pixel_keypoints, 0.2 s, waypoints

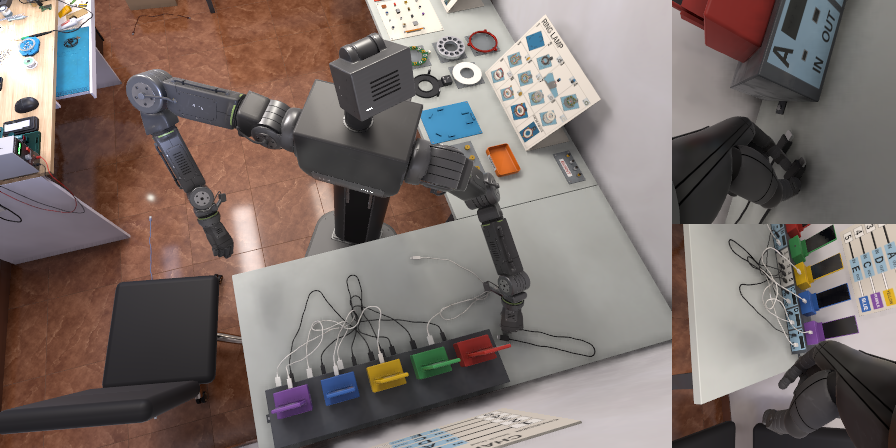R -355 87 1196, -28 64 72, 74 62 -27, 15, tips 13 20 105, 13 59 105, 6 37 62, -8 34 55, -18 33 50. L 565 337 1272, 35 42 84, 21 -91 37, 3, tips 13 -28 104, 13 -51 105, 5 -37 55, -8 -35 49, -18 -34 45. Base. Camera 2103, -1 -38 -93

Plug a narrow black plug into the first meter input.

R389504500t500500500i500500500m500500499r500500500l500500499 L669638500668646499668653502t501495499i501505499m500500500r500500500l500500500 B500500500
